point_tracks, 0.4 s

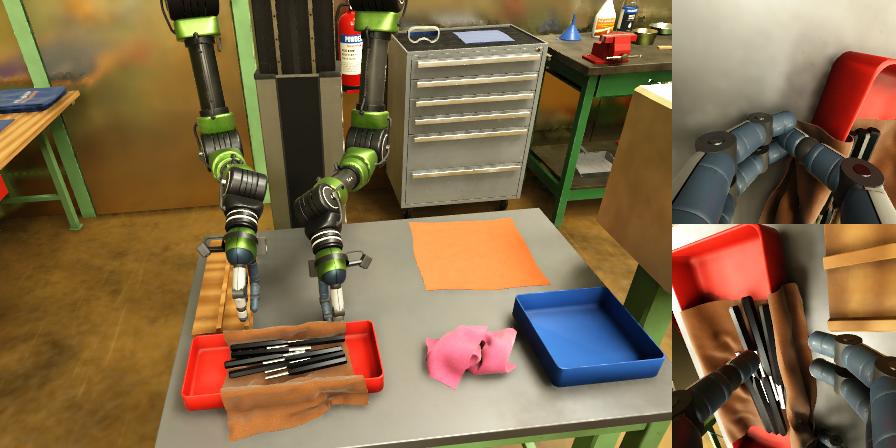R -171 158 936, 4 99 11, 0 -11 99, 37, tips 0 -27 146, 12 27 147, -12 27 147. L -1 195 982, 8 98 21, 24 18 -95, 0, tips 0 3 144, 12 0 146, -12 -1 147. Base. Camera 1560, -4 -84 -54
0: (240.5, 244.2, 0.922)
1: (241.7, 311.4, 0.908)
2: (247.1, 303.0, 0.964)
3: (0.000, -0.027, 0.146)
4: (0.012, 0.027, 0.147)
5: (-0.012, 0.027, 0.147)
10: (329.4, 263.3, 0.957)
11: (335.7, 323.4, 0.972)
12: (333.2, 319.6, 0.991)
13: (0.000, 0.003, 0.144)
14: (0.012, 0.000, 0.146)
15: (-0.012, -0.001, 0.147)
base: (0.000, 0.000, 0.000)

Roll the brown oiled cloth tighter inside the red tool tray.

0: (240.5, 244.1, 0.923)
1: (241.7, 311.4, 0.908)
2: (247.1, 302.9, 0.964)
3: (0.000, -0.028, 0.145)
10: (328.2, 260.0, 0.963)
11: (334.3, 318.3, 0.987)
12: (331.8, 314.0, 1.005)
13: (0.000, -0.018, 0.132)
14: (0.012, 0.017, 0.137)
15: (-0.012, 0.017, 0.137)
